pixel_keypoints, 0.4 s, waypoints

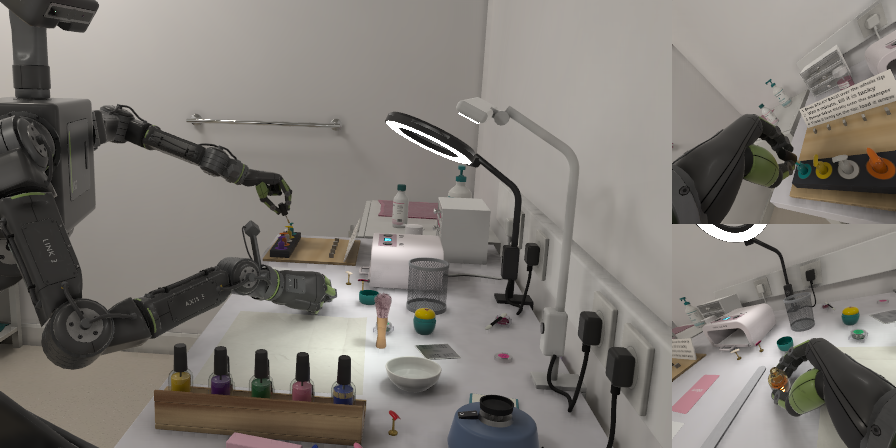R -48 147 1389, 13 40 91, 99 -9 -10, 23, tips 14 28 124, 24 67 126, 7 66 125, -10 43 56, -22 42 51. L -150 -44 1875, 40 86 31, -84 48 -24, 9, tips 15 -35 124, 23 -59 125, 7 -58 125, -10 -43 56, -22 -41 51. Base. Camera 455, 3 -98 -21

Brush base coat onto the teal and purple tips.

R466578500469608499483607500t501529489i497481494m499488496r500500500l501499501 L429417503445477504451472502t504485495i498513495m500503499r500500500l500500500
